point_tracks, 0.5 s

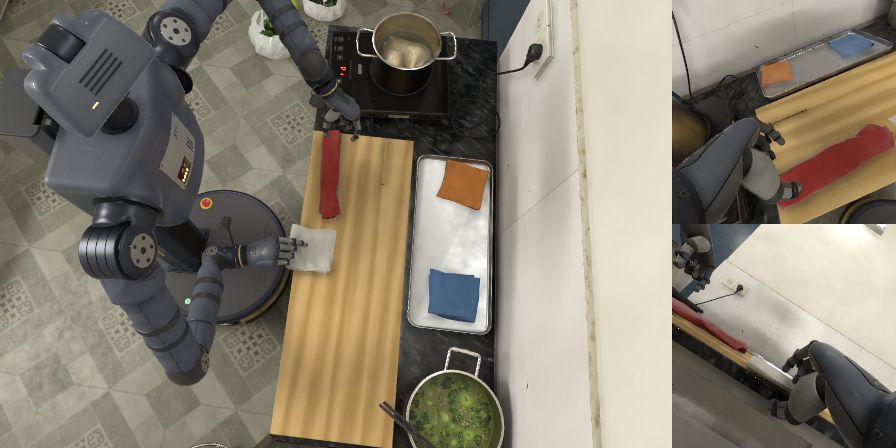R -107 64 1288, 84 7 54, 54 -28 -80, 29, tips 15 17 124, 15 78 126, 6 43 74, -10 41 66, -21 39 59. L 12 -246 1297, -17 59 79, -98 -14 -10, 39, tips 15 -10 124, 15 -84 125, 6 -44 74, -10 -40 66, -21 -39 60. Base. Camera 2007, 1 -31 -95
0: (255.8, 244.3, 1.223)
1: (292.1, 248.3, 1.307)
2: (300.5, 244.1, 1.268)
3: (0.015, 0.017, 0.124)
4: (0.015, 0.078, 0.126)
5: (0.006, 0.043, 0.074)
6: (-0.010, 0.041, 0.066)
7: (-0.021, 0.039, 0.059)
10: (347.8, 99.9, 1.203)
11: (328.9, 132.7, 1.294)
12: (350.0, 136.2, 1.300)
13: (0.015, -0.010, 0.124)
14: (0.015, -0.084, 0.125)
15: (0.006, -0.044, 0.074)
16: (-0.010, -0.040, 0.066)
17: (-0.021, -0.039, 0.060)
base: (0.000, 0.000, 0.000)

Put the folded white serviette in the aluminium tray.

0: (254.3, 244.0, 1.220)
1: (291.9, 247.4, 1.299)
2: (298.0, 244.4, 1.271)
3: (0.015, 0.024, 0.124)
4: (0.015, 0.066, 0.126)
6: (-0.010, 0.041, 0.065)
10: (347.7, 99.8, 1.203)
11: (328.9, 132.7, 1.294)
12: (349.9, 136.2, 1.300)
